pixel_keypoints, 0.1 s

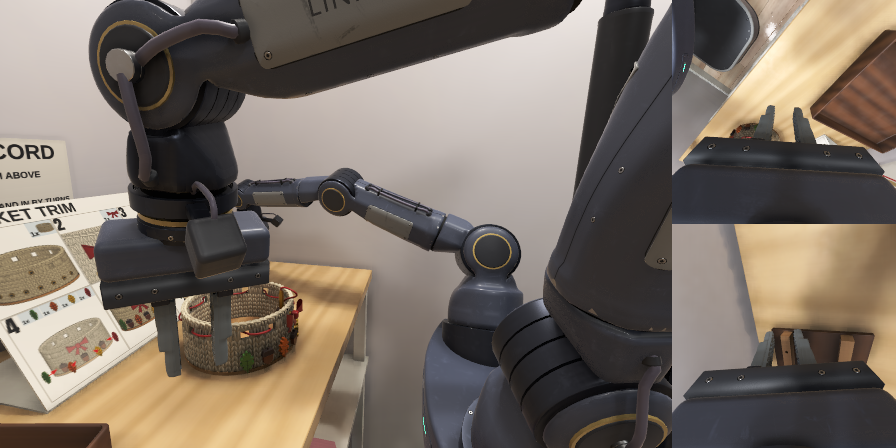R -239 106 1056, 8 85 52, -21 53 -83, 28. L -121 111 290, -10 92 38, -89 8 -45, 26. Base. Camera 347, 1 -98 -20

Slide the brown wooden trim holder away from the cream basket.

R420485488429529488424542487 L353500502 B500500500
